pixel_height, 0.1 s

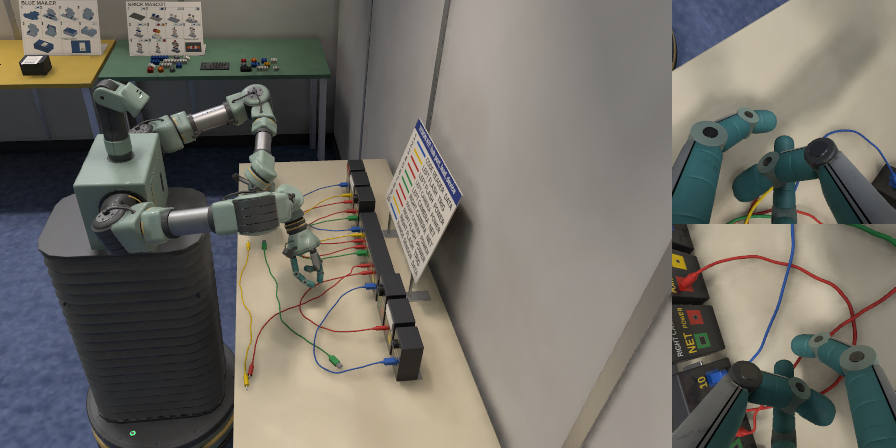R -13 1042 1113, 38 82 -44, -54 58 61, 24, tips 0 28 102, 13 8 146, -14 8 146. L -205 1046 1490, -7 82 56, -11 -57 82, 24, tips 0 -28 102, 14 -8 146, -14 -8 146. Base. Camera 1127, 2 60 80, 100 -4 0

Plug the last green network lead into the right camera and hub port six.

R316282084501500500501t500500499i501501500m500500499 L262202083501500500501t500500500i499500500m499500500 B500459500
